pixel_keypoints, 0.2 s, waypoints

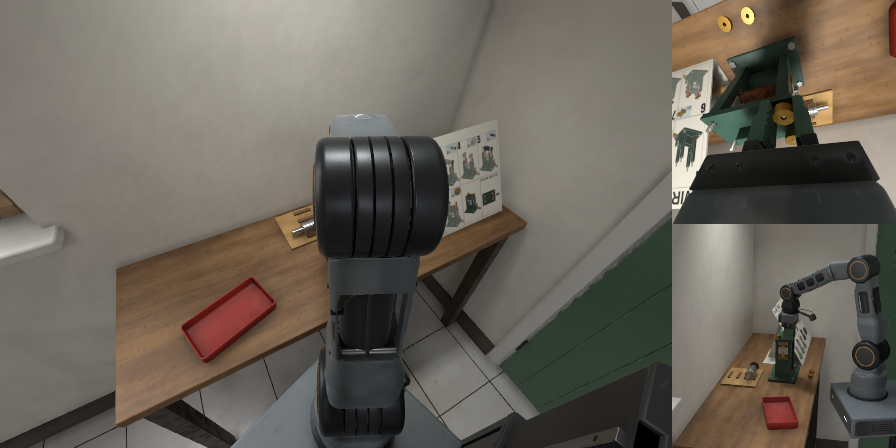R 23 -22 685, 0 70 72, -93 27 -26, 23. Base. Head -45 46. Camera 1443, 0 -70 -72

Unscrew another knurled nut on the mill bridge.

R509422500510481501506488499 B500500500 E502500
